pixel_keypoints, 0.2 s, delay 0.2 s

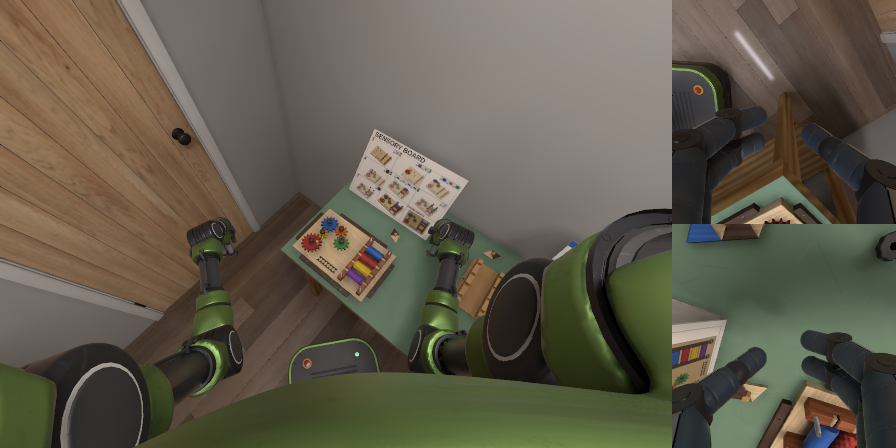R 362 85 994, 0 48 88, -21 86 -47, 27, tips 0 -23 145, 12 21 146, -12 21 146. L -387 81 992, 0 48 88, -13 -87 48, 27, tips 0 22 145, 12 -22 146, -12 -22 146. Base. Camera 1024, 0 -48 -88

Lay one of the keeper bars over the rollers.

R607512500596523502595543497t500500500i500500500m500500500 L386509498397524495397537501t500500500i500501500m500500500 B479456466
